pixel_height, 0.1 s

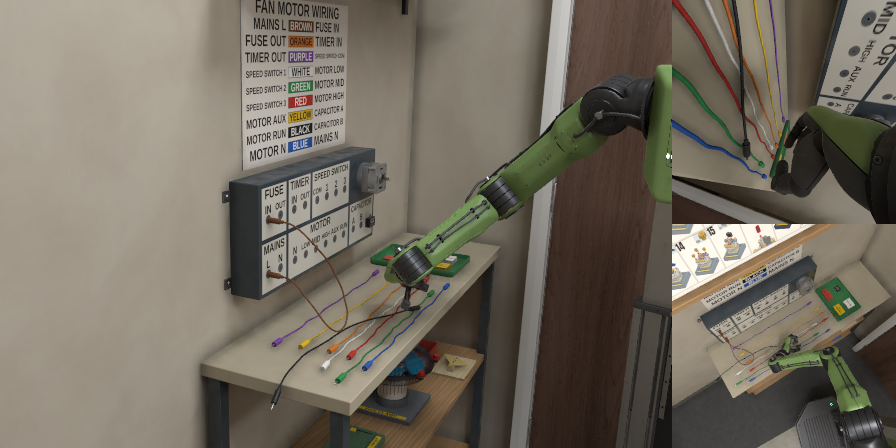R 206 577 1615, 59 51 63, -72 -1 69, 12, tips 18 28 106, 18 66 107, 6 44 74, -10 40 66. Base. Camera 647, 1 25 97, 100 -2 0

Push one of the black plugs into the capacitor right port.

R416296037496509506501t500500500i500500500m500499500r500500500 B500500500
